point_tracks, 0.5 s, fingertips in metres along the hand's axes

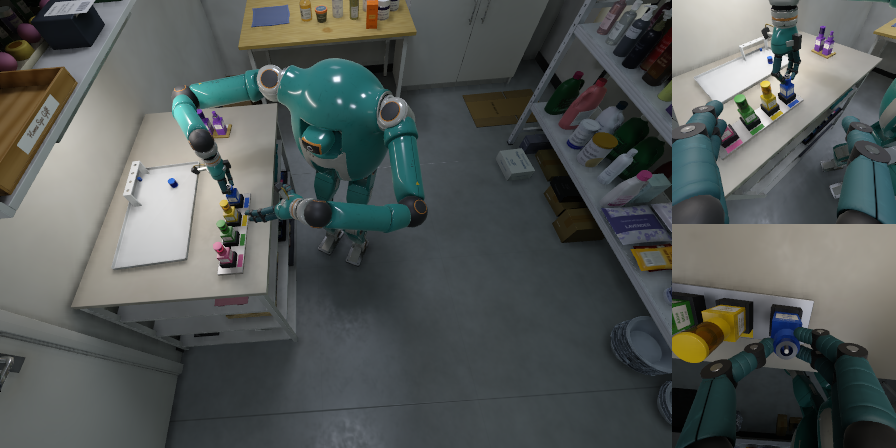R -402 -135 1170, 6 52 85, -23 -82 52, 19, tips 0 -18 145, 12 18 146, -12 19 146. L -206 -70 966, -68 -19 71, 63 -63 44, 126, tips 0 75 145, 12 -74 147, -12 -74 147. Base. Camera 1874, -5 -52 -85
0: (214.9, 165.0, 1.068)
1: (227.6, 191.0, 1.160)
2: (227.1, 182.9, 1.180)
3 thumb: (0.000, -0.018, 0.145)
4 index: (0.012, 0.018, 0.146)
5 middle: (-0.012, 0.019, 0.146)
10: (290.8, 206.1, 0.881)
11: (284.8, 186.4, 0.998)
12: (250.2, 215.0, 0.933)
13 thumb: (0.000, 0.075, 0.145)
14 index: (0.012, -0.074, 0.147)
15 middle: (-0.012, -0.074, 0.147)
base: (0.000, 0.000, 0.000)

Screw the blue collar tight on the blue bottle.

0: (214.7, 165.3, 1.070)
1: (225.5, 189.6, 1.167)
2: (229.1, 184.7, 1.178)
3 thumb: (0.000, 0.013, 0.128)
4 index: (0.012, -0.006, 0.135)
5 middle: (-0.012, -0.007, 0.135)
10: (290.8, 206.1, 0.881)
11: (284.9, 186.3, 0.998)
12: (250.3, 214.9, 0.933)
